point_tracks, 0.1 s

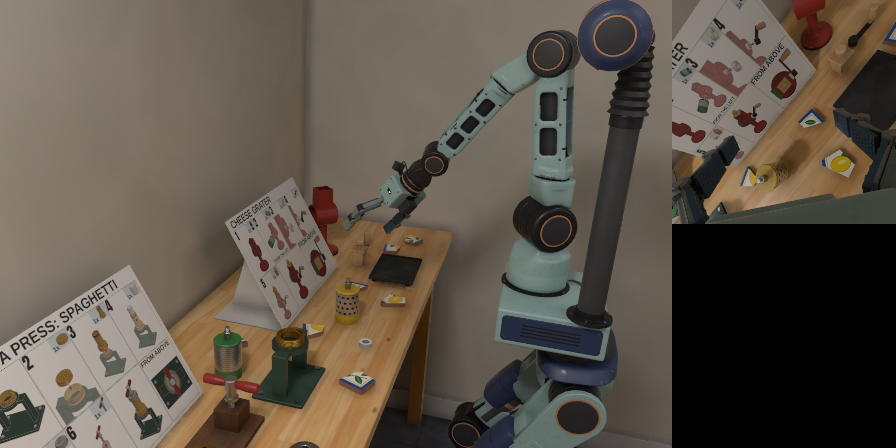R 79 14 1661, -56 60 57, 74 6 67, 138. Base. Camera 782, 3 -94 -34
0: (393.4, 199.7, 1.593)
1: (343.1, 226.5, 1.608)
2: (385.9, 229.8, 1.714)
base: (0.000, 0.000, 0.000)

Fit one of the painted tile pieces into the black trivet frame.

0: (396.4, 199.8, 1.615)
1: (346.7, 220.1, 1.661)
2: (398.0, 239.1, 1.714)
